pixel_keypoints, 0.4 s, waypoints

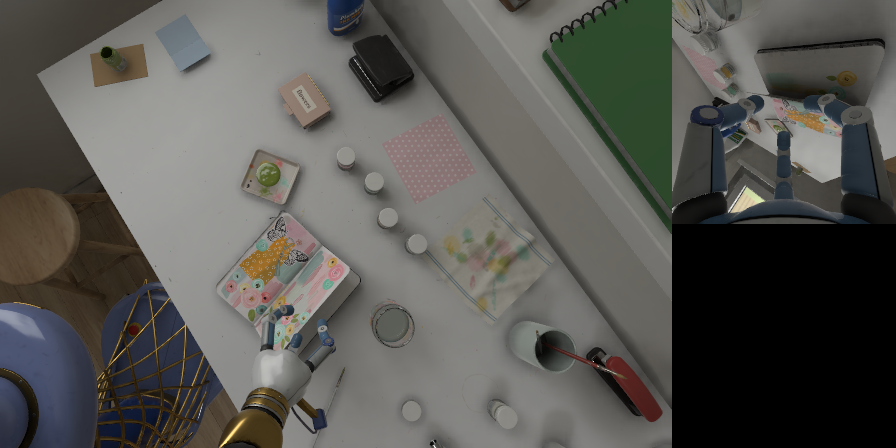R -58 176 620, 21 -43 88, -96 9 28, 52, tips 0 -34 146, 29 17 146, -29 17 147. Camera 759, 0 -12 -99

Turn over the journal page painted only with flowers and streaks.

R430729477478642479436644482i500501500m500500500
